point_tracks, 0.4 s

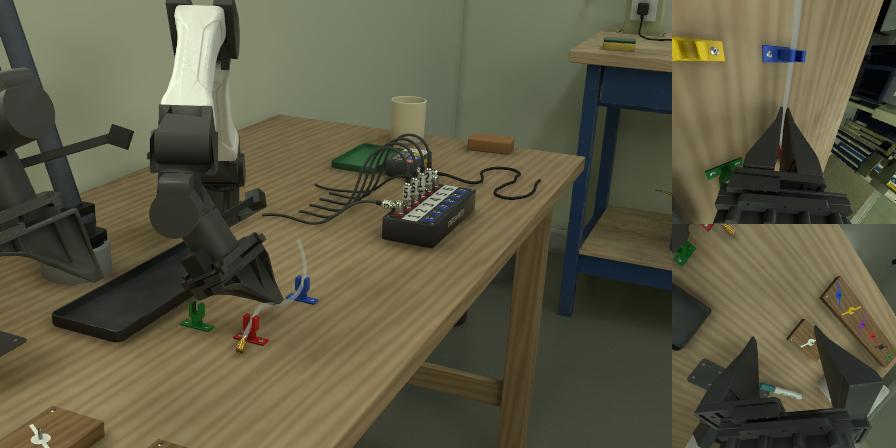R -264 47 986, 36 91 19, 43 1 -90, 75. L -82 95 1233, 51 84 18, 72 -30 -63, 5. Camera 536, 3 -94 -34
0: (37.6, 162.2, 0.964)
1: (77.3, 264.8, 1.029)
2: (94.5, 269.8, 0.943)
10: (225.5, 218.2, 1.212)
11: (279.7, 292.5, 1.225)
12: (267.0, 297.2, 1.241)

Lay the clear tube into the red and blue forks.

0: (37.5, 162.1, 0.964)
1: (77.2, 264.8, 1.029)
2: (94.4, 269.7, 0.943)
10: (229.3, 218.8, 1.214)
11: (278.3, 296.8, 1.223)
12: (268.5, 299.3, 1.240)
